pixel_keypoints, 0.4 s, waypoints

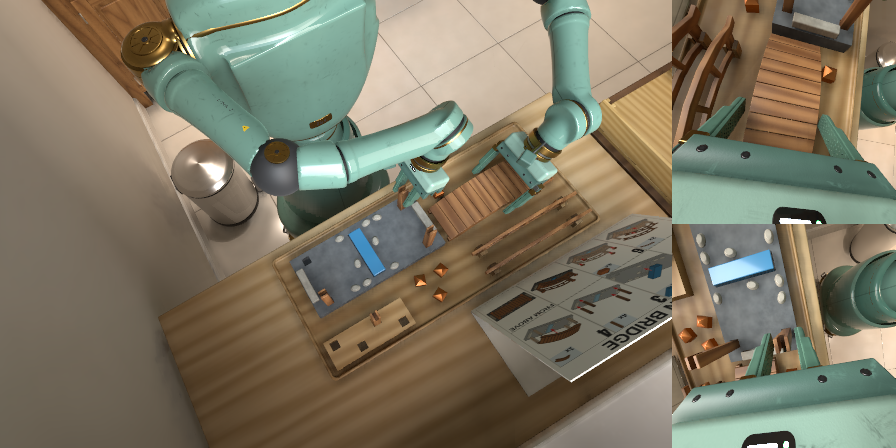R 145 -64 888, -20 48 85, -48 -81 34, 30. L 347 -78 913, -42 55 72, -49 -81 34, 102. Base. Camera 923, -11 -32 -94

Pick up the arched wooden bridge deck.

R590381418576456425559421431 L696390505642421499669471509 B500500500
